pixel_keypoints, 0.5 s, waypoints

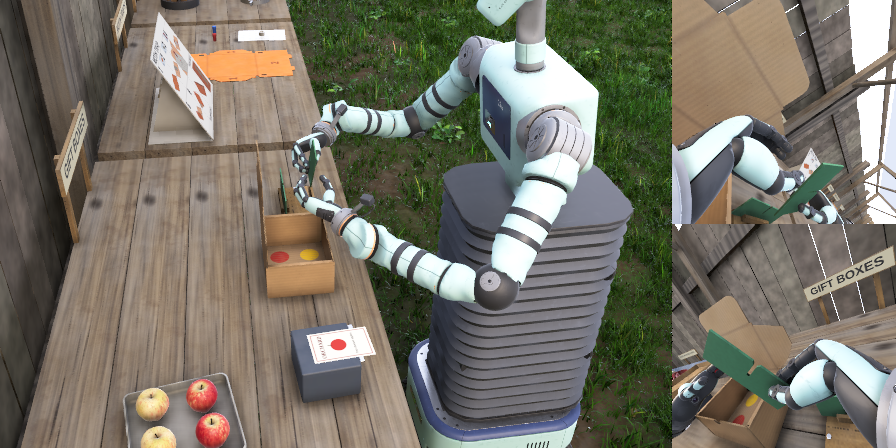R -66 -137 1720, 14 79 -60, -99 8 -13, 0, tips 13 32 104, 18 42 106, 3 44 105. L -50 -99 1606, -14 -77 62, 99 -7 13, 27, tips 12 -20 104, 18 -59 105, 4 -59 105. Base. Camera 1008, 1 -83 -56

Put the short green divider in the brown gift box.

R466364499476413496468414496t501510497i499492497m500497499 L483494500485432500467434500t500500500i500500500m500500500 B500500500
